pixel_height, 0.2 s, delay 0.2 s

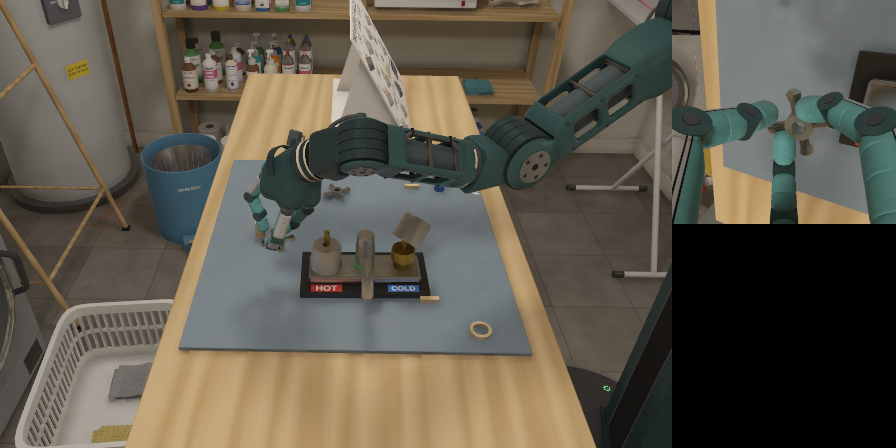R -97 576 754, -33 93 16, 83 36 -42, 18, tips 0 -14 149, 16 9 151, -17 10 151. Base. Camera 680, 0 60 80, 100 -1 0

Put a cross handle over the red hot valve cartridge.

R316207147500531499485t500500500i491495496m509495496 B500500500
